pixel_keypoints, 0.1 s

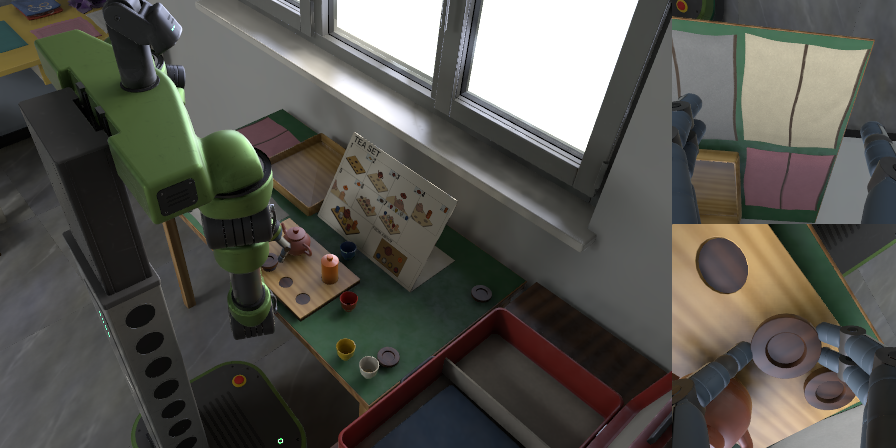R -196 102 1762, 0 73 69, -99 7 -8, 51, tips 0 -34 145, 12 34 147, -12 35 147. L -520 -294 1925, 0 73 69, -65 -52 55, 126, tips 0 75 145, 12 -74 147, -12 -74 147. Base. Camera 1338, 0 -73 -69

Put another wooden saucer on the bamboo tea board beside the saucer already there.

R429508501442551500423552501t500509498i500492499m500491498 L329312500325346500348376500 B500500500
